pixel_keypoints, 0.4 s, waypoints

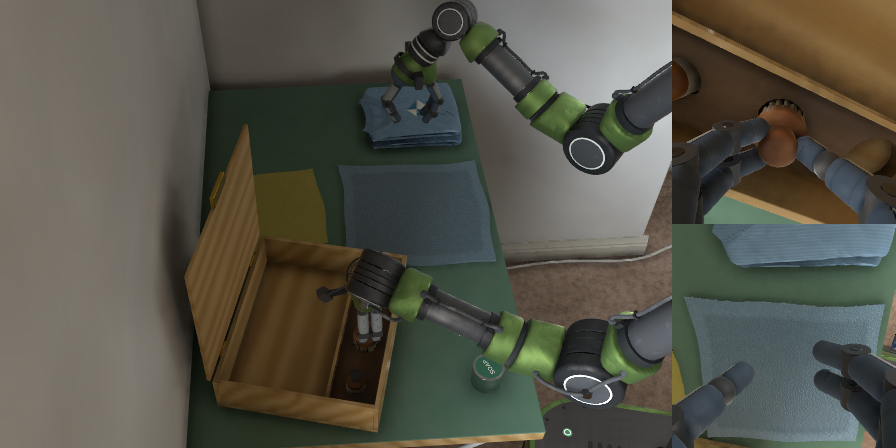R 154 -224 1770, 1 67 75, 99 -12 10, 41, tips 0 -30 146, 12 29 147, -12 29 147. L 52 178 1542, 1 66 75, -16 -74 65, 17, tips 0 15 145, 12 -18 146, -12 -19 146. Base. Camera 1349, -1 -66 -75

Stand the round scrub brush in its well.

R577266500558338500589333500t500500500i500500500m500500500 L529593506527646502529660509t500489496i500509497m500511496
